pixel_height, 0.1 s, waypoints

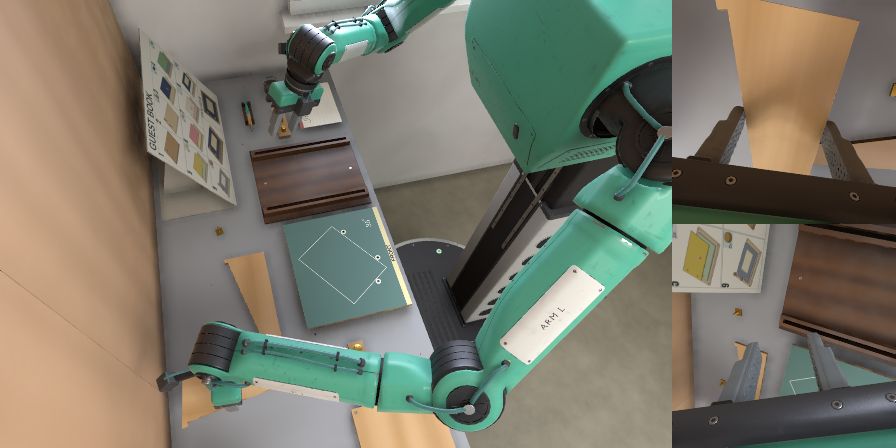R -88 771 730, -32 94 -9, 75 31 58, 45. L -163 920 203, -4 100 -1, -17 1 99, 72. Base. Camera 1019, 3 85 53, 100 -4 0

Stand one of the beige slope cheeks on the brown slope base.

R282128248499495500500 L235371120496515507490 B500500500
